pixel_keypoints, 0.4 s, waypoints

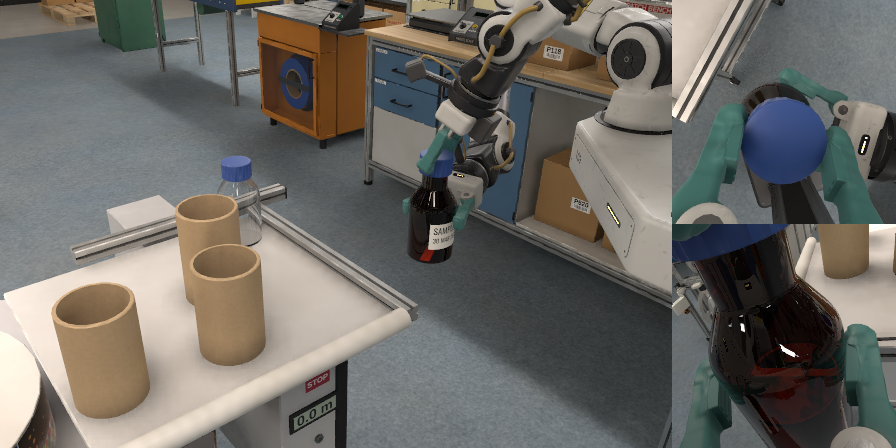R 146 -17 929, -59 50 -64, -80 -28 52, 69. L 143 -96 880, -35 68 64, 58 -37 72, 44. Camera 1516, 0 -88 -47

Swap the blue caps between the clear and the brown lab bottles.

R633428500619491504575471496 L642297502609393498591410505
